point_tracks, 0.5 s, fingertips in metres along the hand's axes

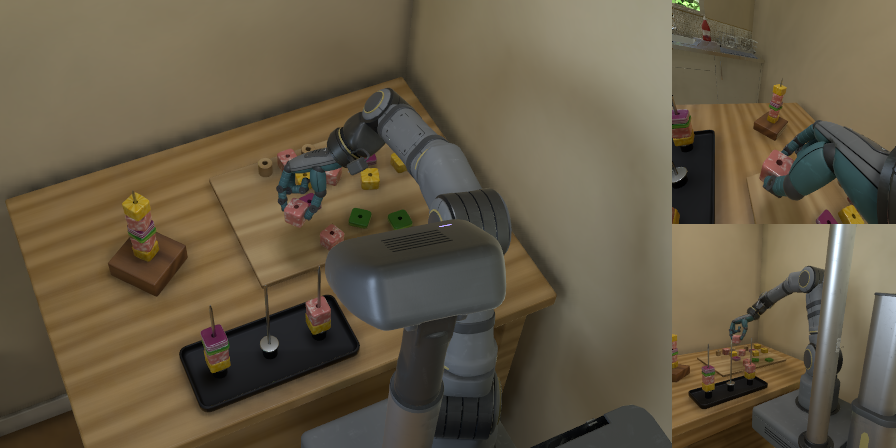R -62 -24 1550, -21 89 40, -92 -32 23, 16, tips 13 20 104, 12 59 105, 5 38 53. Base. Camera 1368, 2 -62 -79
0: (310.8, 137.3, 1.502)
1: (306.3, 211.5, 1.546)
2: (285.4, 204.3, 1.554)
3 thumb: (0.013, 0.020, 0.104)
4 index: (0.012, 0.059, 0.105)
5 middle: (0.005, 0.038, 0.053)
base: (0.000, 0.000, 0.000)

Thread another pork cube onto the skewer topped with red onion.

0: (225.1, 172.6, 1.371)
1: (245.5, 249.2, 1.418)
2: (231.1, 252.1, 1.415)
3 thumb: (0.014, 0.029, 0.103)
4 index: (0.013, 0.049, 0.104)
5 middle: (0.005, 0.037, 0.053)
